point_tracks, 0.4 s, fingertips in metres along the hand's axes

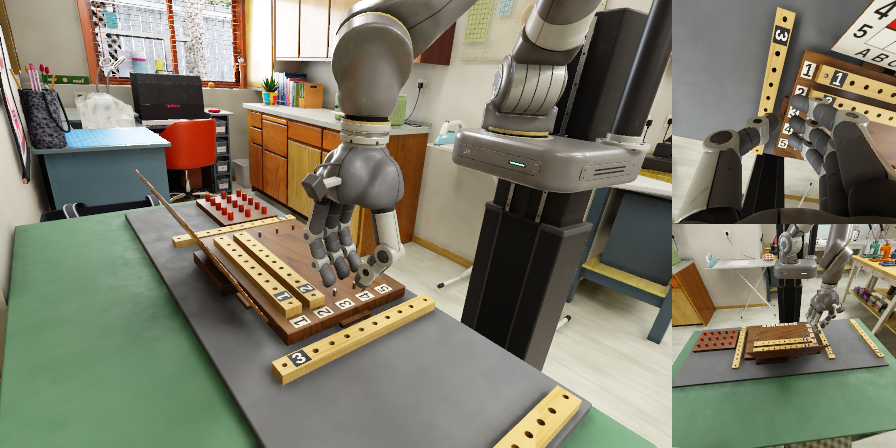R 24 63 518, -6 93 37, -75 -29 59, 13, tips 0 -20 176, 30 17 178, 0 17 178, -30 17 178. Camera 362, 6 -93 -37
0: (359.0, 185.4, 0.474)
1: (361.1, 272.1, 0.509)
2: (342.7, 263.6, 0.528)
3 thumb: (0.000, -0.020, 0.176)
4 index: (0.030, 0.017, 0.178)
5 middle: (0.000, 0.017, 0.178)
6 ring: (-0.030, 0.017, 0.178)

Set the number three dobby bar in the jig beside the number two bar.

0: (373.5, 218.4, 0.471)
1: (373.1, 304.1, 0.504)
2: (357.1, 292.7, 0.528)
6 ring: (-0.030, 0.018, 0.178)
